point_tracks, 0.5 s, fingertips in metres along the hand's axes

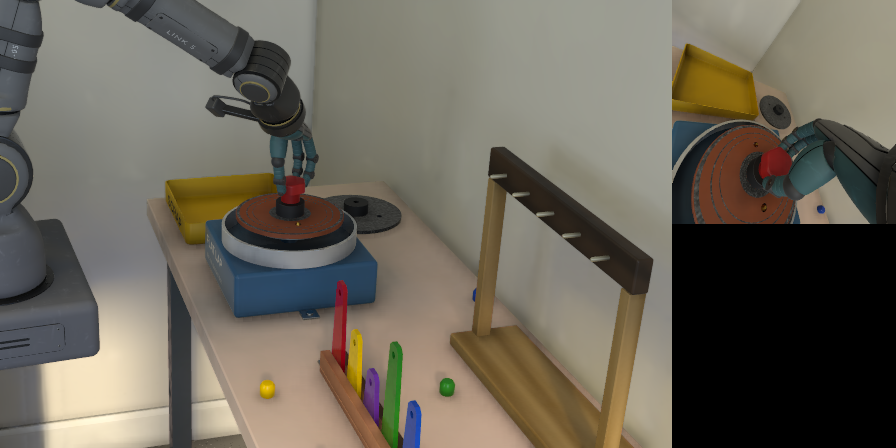R -65 -59 1597, -5 92 39, 48 -32 82, 35, tips 13 16 104, 18 64 105, 3 63 105. Base. Camera 742, 5 -92 -40
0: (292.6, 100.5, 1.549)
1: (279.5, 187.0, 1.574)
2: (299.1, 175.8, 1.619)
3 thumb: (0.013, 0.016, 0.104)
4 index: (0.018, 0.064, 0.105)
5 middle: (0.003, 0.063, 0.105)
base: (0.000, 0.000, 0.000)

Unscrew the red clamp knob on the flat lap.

0: (292.9, 99.5, 1.550)
1: (297.8, 184.9, 1.583)
2: (282.6, 175.7, 1.612)
3 thumb: (0.015, 0.049, 0.092)
4 index: (0.017, 0.045, 0.100)
5 middle: (0.004, 0.052, 0.102)
base: (0.000, 0.000, -0.001)
